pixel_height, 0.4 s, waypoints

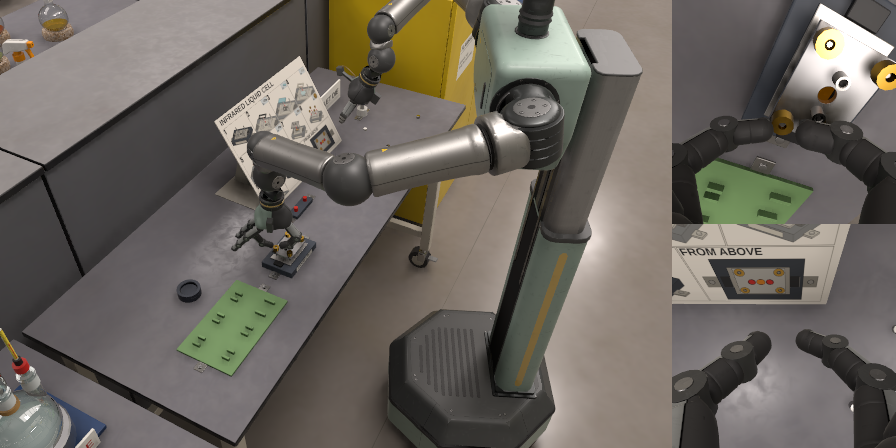R 33 1003 1585, -41 89 19, 42 0 91, 17, tips 0 -18 145, 23 103 129, 0 16 146, -23 102 130. L -148 1094 1109, 1 100 0, 99 -1 -11, 14, tips 0 17 129, 23 -102 129, 0 -15 131, -23 -102 129. Base. Camera 1146, 0 67 74, 100 0 0

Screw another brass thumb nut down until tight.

R345114142500500500501t500500500i500500500m500500500r500500500 L276247051500493500495t500496500i500500500m500500500r500500500 B500500500
